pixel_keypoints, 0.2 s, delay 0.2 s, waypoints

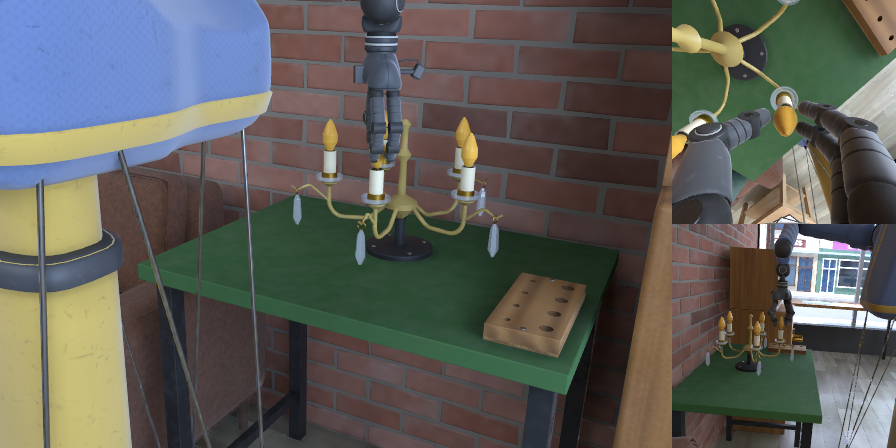R 81 -144 1272, -1 95 30, 18 30 -94, 35, tips 0 -29 177, 15 28 178, -15 28 178. Base. Camera 520, 2 -95 -32

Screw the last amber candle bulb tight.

R542290499529383490551387510t500500500i500499500m500499500 B500500500
